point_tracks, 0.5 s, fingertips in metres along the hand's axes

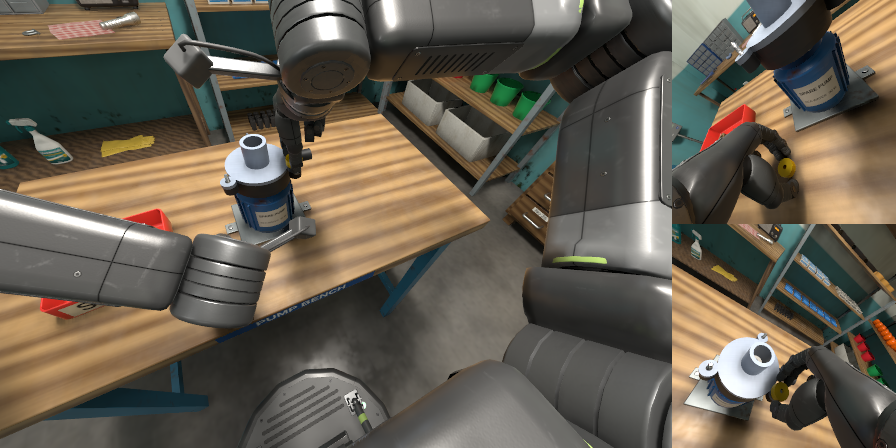R -69 -108 394, -8 60 80, -25 -79 56, 28, tips 15 25 124, 23 68 125, 6 68 126, -10 40 66, -21 39 60. L -173 93 425, -8 60 80, 65 63 -41, 36, tips 15 -22 124, 23 -72 125, 6 -72 125, -10 -40 66, -21 -39 60. Base. Camera 1246, 8 -60 -80
0: (287.2, 76.9, 0.298)
1: (295.0, 166.1, 0.380)
2: (290.6, 147.5, 0.407)
3 thumb: (0.015, 0.025, 0.124)
4 index: (0.023, 0.068, 0.125)
5 middle: (0.006, 0.068, 0.126)
6 ring: (-0.010, 0.040, 0.066)
7 little: (-0.021, 0.039, 0.060)
10: (214.8, 238.6, 0.330)
11: (244.5, 287.8, 0.414)
12: (229.2, 264.9, 0.437)
13 thumb: (0.015, -0.022, 0.124)
14 index: (0.023, -0.072, 0.125)
15 middle: (0.006, -0.072, 0.125)
16 ring: (-0.010, -0.040, 0.066)
17 little: (-0.021, -0.039, 0.060)
base: (0.000, 0.000, 0.000)

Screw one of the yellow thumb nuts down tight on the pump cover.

0: (288.1, 77.2, 0.298)
1: (295.6, 165.8, 0.381)
2: (291.4, 148.0, 0.407)
3 thumb: (0.015, 0.027, 0.124)
4 index: (0.023, 0.066, 0.125)
5 middle: (0.006, 0.065, 0.125)
10: (215.8, 238.6, 0.330)
11: (245.4, 287.8, 0.414)
12: (230.0, 264.8, 0.437)
13 thumb: (0.015, -0.021, 0.124)
14 index: (0.023, -0.072, 0.126)
16 ring: (-0.010, -0.040, 0.067)
17 little: (-0.021, -0.039, 0.059)
